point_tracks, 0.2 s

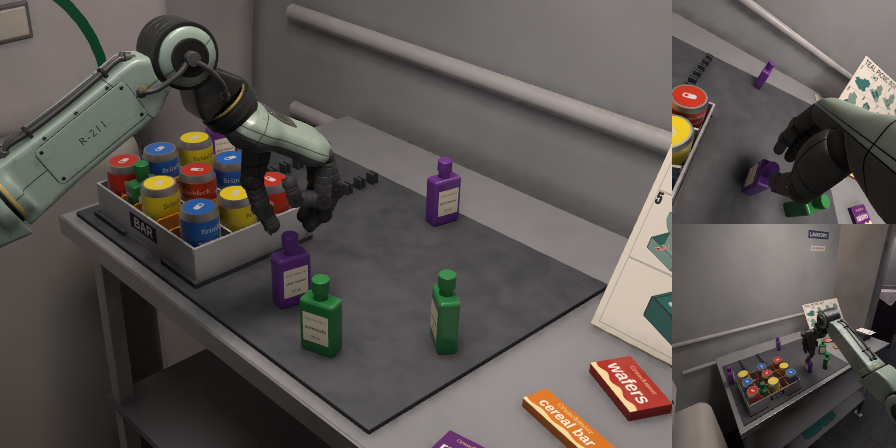R -57 -9 1171, 0 88 48, 94 -17 30, 25, tips 19 34 148, 31 78 150, 8 79 150, -13 48 80. Camera 1556, -1 -87 -49
0: (285.6, 124.6, 1.113)
1: (270.6, 218.9, 1.164)
2: (306.2, 212.7, 1.178)
3: (0.019, 0.034, 0.148)
4: (0.031, 0.078, 0.150)
5: (0.008, 0.079, 0.150)
6: (-0.013, 0.048, 0.080)

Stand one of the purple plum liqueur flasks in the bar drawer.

0: (286.0, 137.7, 1.121)
1: (271.2, 230.7, 1.173)
2: (306.4, 224.4, 1.186)
5: (0.008, 0.078, 0.150)
